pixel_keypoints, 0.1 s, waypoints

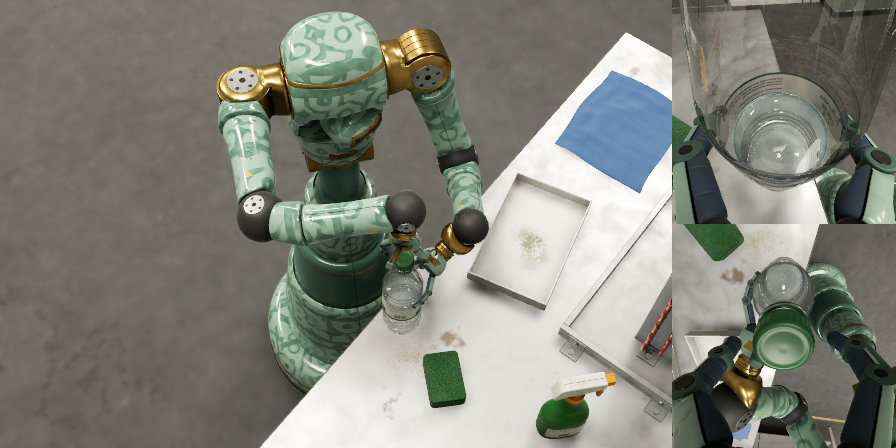R 121 63 1743, 4 48 88, -92 -32 22, 55, tips 0 -33 96, 0 33 97. L 128 122 1852, -71 68 19, -56 -71 42, 67, tips 0 38 97, 0 -39 97. Camera 2766, -4 -48 -87

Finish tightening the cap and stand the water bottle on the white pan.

R568502500587561499545540500t500499500i500500500 L611530501555574499577617502t500471497i500547488
